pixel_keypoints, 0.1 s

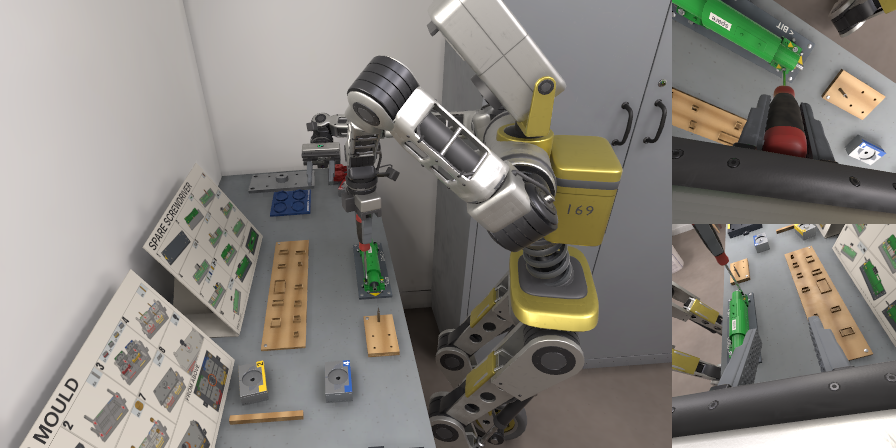R -45 -124 1292, -1 86 -50, -100 3 8, 50. L 66 24 1066, 7 85 52, 31 48 -82, 29. Base. Camera 758, -7 -85 -52

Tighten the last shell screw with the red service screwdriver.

R485385500 L525449503527523505525509501 B500500500
